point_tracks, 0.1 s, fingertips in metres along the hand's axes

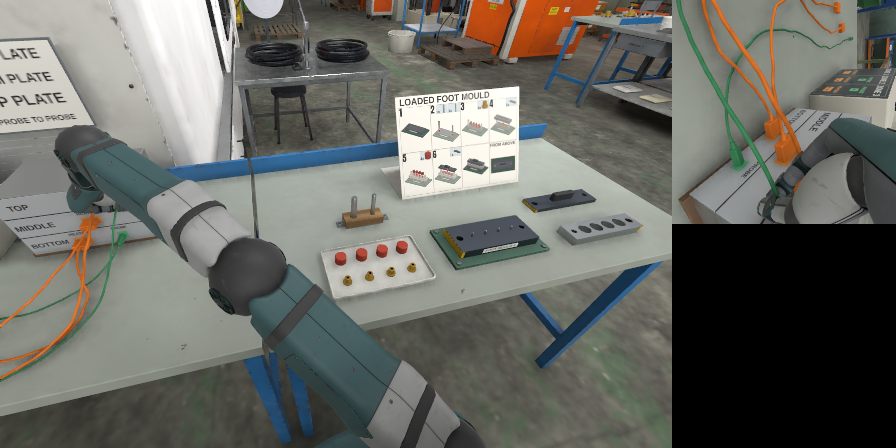R -497 -40 684, 2 12 99, -94 35 -3, 0, tips 19 38 124, 18 48 123, 7 45 62. Base. Head -15 42. Camera 575, 0 -75 -67
0: (69.0, 193.7, 0.565)
1: (120.5, 203.7, 0.684)
2: (112.1, 206.8, 0.684)
3 thumb: (0.019, 0.038, 0.124)
4 index: (0.018, 0.048, 0.123)
5 middle: (0.007, 0.045, 0.062)
base: (0.000, 0.000, 0.000)
head: (-0.263, 0.733)

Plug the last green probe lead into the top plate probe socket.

0: (72.7, 189.4, 0.572)
1: (123.0, 199.6, 0.691)
2: (114.6, 202.6, 0.691)
3 thumb: (0.017, 0.052, 0.119)
4 index: (0.019, 0.040, 0.120)
head: (-0.262, 0.730)
